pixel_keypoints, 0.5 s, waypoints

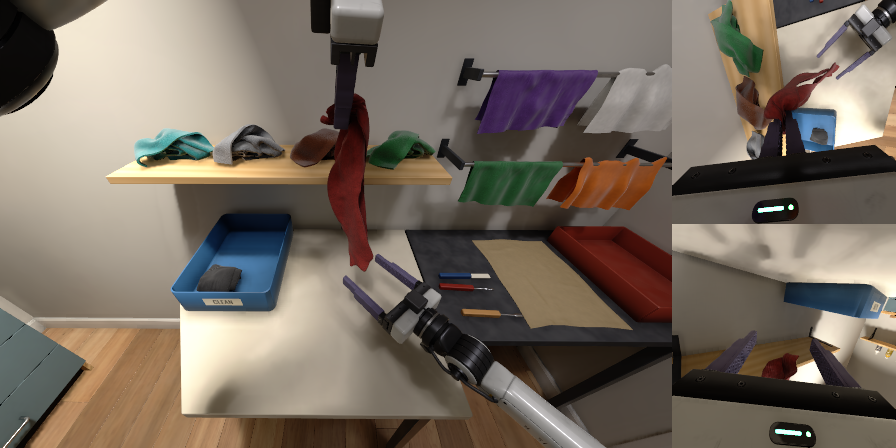R 71 115 555, -63 -47 61, -77 40 -49, 100. L 9 -176 372, -6 42 91, 1 91 -42, 6. Base. Head 0 38. Camera 575, 0 -79 -61

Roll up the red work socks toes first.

R567618500544551501509587500 L538216478504341491506326481
